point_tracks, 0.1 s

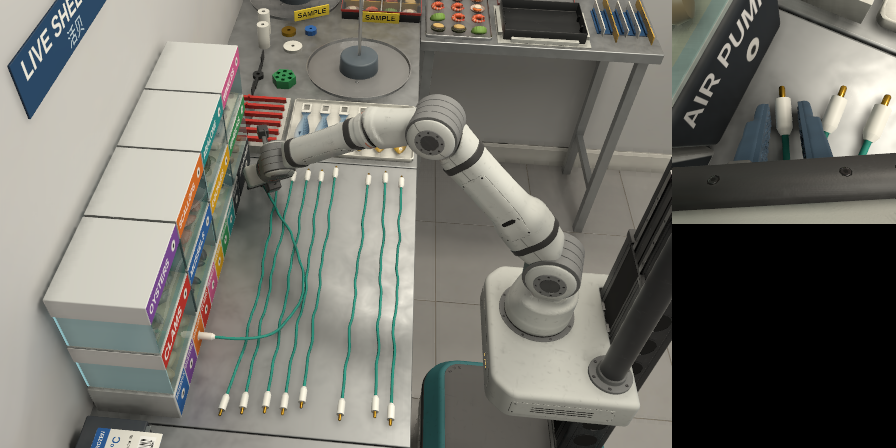R -182 -106 1691, -25 15 96, 91 -30 29, 24. Base. Camera 1181, 1 -68 -73
0: (269.0, 169.0, 1.576)
1: (252.7, 182.4, 1.685)
2: (269.4, 177.5, 1.697)
base: (0.000, 0.000, 0.000)

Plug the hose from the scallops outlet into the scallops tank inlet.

0: (269.1, 169.0, 1.576)
1: (257.3, 181.0, 1.688)
2: (265.0, 178.7, 1.694)
